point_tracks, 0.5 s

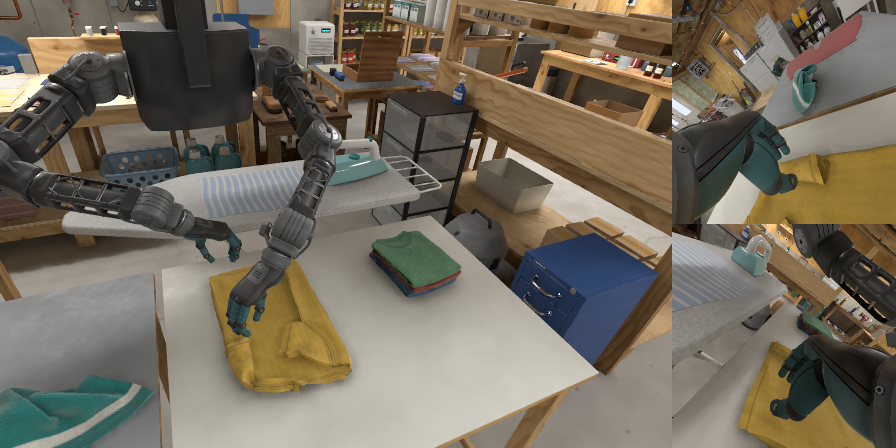R -299 81 993, 5 79 61, 92 -27 27, 35, tips 15 22 124, 21 72 126, 4 72 125, -12 72 122. L -188 208 817, -11 90 43, 61 -28 74, 31, tips 15 -24 124, 21 -69 125, 4 -70 125, -12 -70 122. Base. Camera 740, 5 -82 -57
0: (208.4, 217.4, 0.919)
1: (209.3, 257.3, 0.985)
2: (230.6, 251.2, 1.000)
3: (0.015, 0.022, 0.124)
4: (0.021, 0.072, 0.126)
5: (0.004, 0.072, 0.125)
6: (-0.012, 0.072, 0.122)
10: (247.6, 272.8, 0.766)
11: (256.2, 314.5, 0.836)
12: (237.5, 325.6, 0.798)
13: (0.015, -0.024, 0.124)
14: (0.021, -0.069, 0.125)
15: (0.004, -0.070, 0.125)
16: (-0.012, -0.070, 0.122)
base: (0.000, 0.000, 0.000)

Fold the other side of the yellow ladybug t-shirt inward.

0: (198.1, 229.8, 0.925)
1: (200.5, 268.5, 0.992)
2: (221.7, 262.0, 1.006)
10: (245.9, 281.0, 0.785)
11: (254.2, 322.9, 0.851)
12: (234.0, 332.2, 0.816)
